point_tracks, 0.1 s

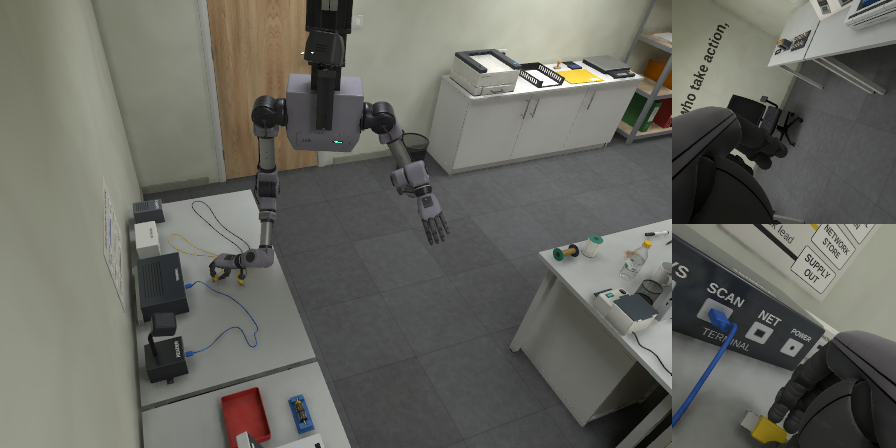R -509 222 2023, -44 64 63, -87 -49 -12, 14, tips 15 32 124, 22 61 125, 5 62 125, -11 40 66, -27 38 59. L 345 29 1706, 35 79 50, 1 -54 84, 96, tips 15 12 123, 26 -105 124, 5 -106 125, -16 -106 122, -40 -102 103. Base. Camera 1535, 6 -76 -65
0: (224.6, 258.2, 1.947)
1: (219.9, 276.6, 2.025)
2: (212.8, 272.8, 2.021)
3: (0.015, 0.032, 0.124)
4: (0.022, 0.061, 0.125)
5: (0.005, 0.062, 0.125)
6: (-0.011, 0.040, 0.066)
7: (-0.027, 0.038, 0.059)
10: (421.8, 204.0, 1.646)
11: (428.0, 222.3, 1.755)
12: (433.0, 240.1, 1.657)
13: (0.015, 0.012, 0.123)
14: (0.026, -0.105, 0.124)
15: (0.005, -0.106, 0.125)
16: (-0.016, -0.106, 0.122)
17: (-0.040, -0.102, 0.103)
base: (0.000, 0.000, 0.000)

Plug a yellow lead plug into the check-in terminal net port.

0: (224.7, 258.3, 1.947)
1: (219.9, 276.6, 2.025)
2: (212.9, 272.9, 2.021)
3: (0.015, 0.033, 0.124)
5: (0.005, 0.061, 0.125)
7: (-0.027, 0.038, 0.060)
